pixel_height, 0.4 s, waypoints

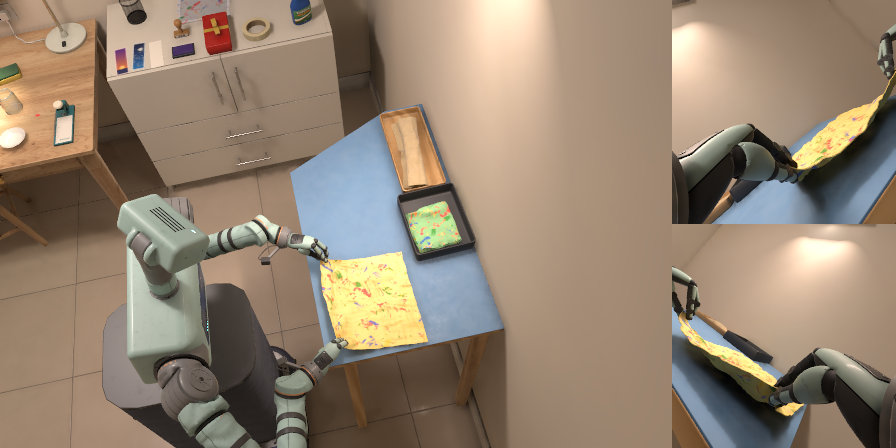R -125 1565 585, 36 74 57, 68 -63 38, 0, tips 13 34 106, 17 45 106, 3 40 106. L -174 1565 844, 59 76 -26, -78 63 5, 0, tips 11 -34 106, 18 -44 106, 3 -40 106. Base. Camera 1616, -7 85 52, 100 9 0

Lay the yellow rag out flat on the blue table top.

R339343050500500500500t501517495i500491497m501495498 L322258049500500499500t503484495i499512496m500504498
